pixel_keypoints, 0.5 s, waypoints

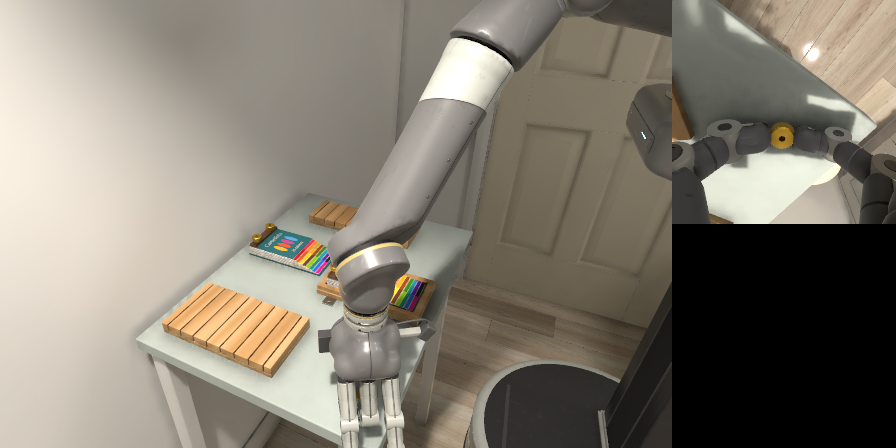R 41 276 682, 1 85 53, 10 53 -84, 17, tips 0 -23 157, 30 119 161, 0 17 159, -30 119 162. Base. Camera 599, -1 -85 -53

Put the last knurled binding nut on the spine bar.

R527674493524745484525764503t500507498i500485510m500493497r500485510 B500500500
